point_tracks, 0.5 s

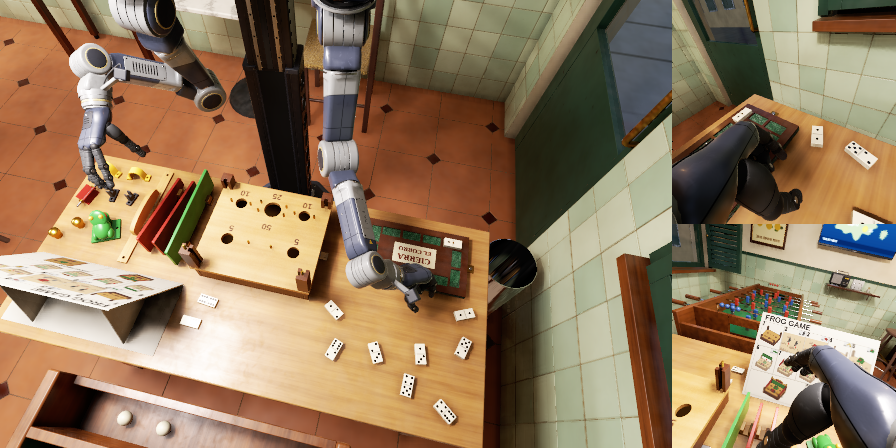R -492 -132 898, 36 71 61, -31 70 -64, 96, tips 15 -12 123, 21 106 124, 4 106 125, -13 107 122, -28 104 102. L 220 193 971, 30 74 60, -75 57 -33, 26, tips 15 -18 124, 15 -75 125, 6 -43 74, -10 -40 66, -21 -39 59. Base. Camera 1789, 2 -48 -88
0: (85.8, 121.7, 0.826)
1: (140.0, 152.0, 0.936)
2: (107.1, 182.3, 0.861)
3: (0.015, -0.012, 0.123)
4: (0.021, 0.106, 0.124)
5: (0.004, 0.106, 0.125)
6: (-0.013, 0.107, 0.122)
7: (-0.028, 0.104, 0.102)
10: (414.1, 267.3, 0.899)
11: (416.0, 305.4, 0.963)
12: (428.5, 293.7, 0.978)
13: (0.015, -0.018, 0.124)
14: (0.015, -0.075, 0.125)
15: (0.006, -0.043, 0.074)
16: (-0.010, -0.040, 0.066)
17: (-0.021, -0.039, 0.059)
base: (0.000, 0.000, 0.000)

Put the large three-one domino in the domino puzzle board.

0: (85.8, 121.7, 0.826)
1: (140.0, 152.0, 0.936)
2: (107.1, 182.2, 0.861)
10: (422.1, 286.7, 0.880)
11: (415.4, 326.7, 0.939)
12: (432.2, 320.4, 0.947)
15: (0.006, -0.043, 0.075)
